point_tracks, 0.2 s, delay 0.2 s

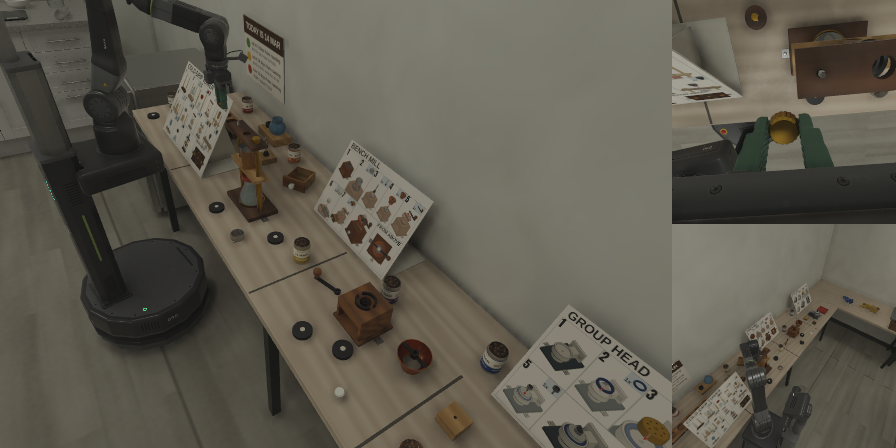R -388 -411 1423, -6 77 64, 55 56 -62, 27. Base. Camera 982, 7 -77 -64
0: (216.9, 66.7, 1.346)
1: (218.4, 99.5, 1.437)
2: (223.6, 104.9, 1.408)
base: (0.000, 0.000, 0.000)

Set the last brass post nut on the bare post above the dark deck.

0: (232.1, 70.6, 1.338)
1: (234.0, 104.9, 1.421)
2: (236.4, 107.3, 1.408)
